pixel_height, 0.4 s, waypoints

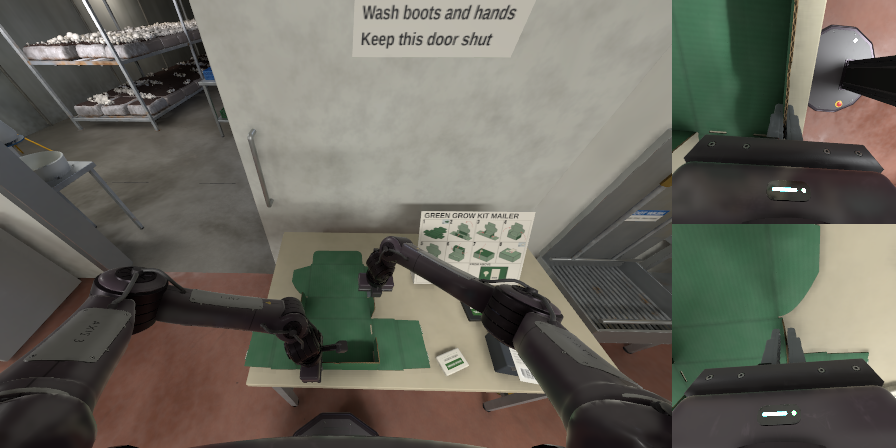R 130 755 398, 0 99 11, 100 0 -1, 10. L -51 771 174, 14 99 0, -1 0 -100, 3. Base. Head 0 45. Camera 819, 0 71 71, 100 0 0

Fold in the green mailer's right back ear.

R371292064500500500491 L318364049500500499497 B500500500 E500500
